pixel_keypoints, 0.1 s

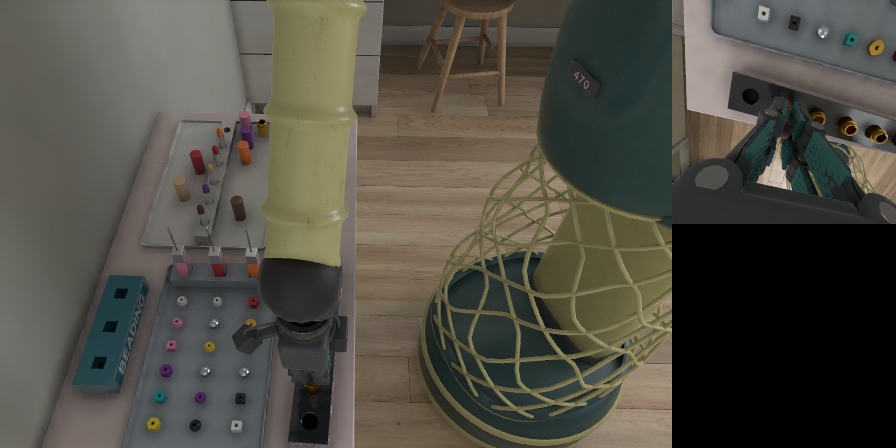R -34 197 726, 1 61 79, 7 -79 60, 7. Camera 796, 0 -61 -79

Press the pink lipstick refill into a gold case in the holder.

R470659511473728513475707507
